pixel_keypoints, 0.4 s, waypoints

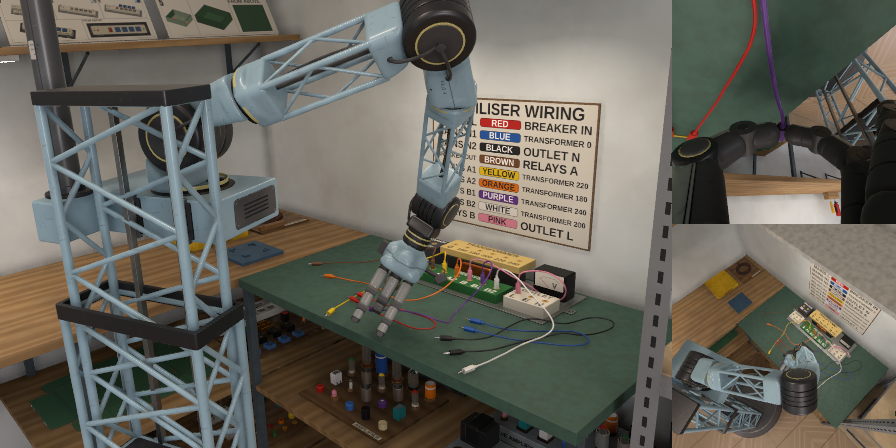R 97 196 1436, -44 86 28, -25 18 -95, 4, tips 0 -17 158, 30 109 170, 0 11 160, -30 107 171. Camera 1505, -5 -96 -29

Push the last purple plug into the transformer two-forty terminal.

R570522507555591502554594506t500509495i500493503m500486492r500492504
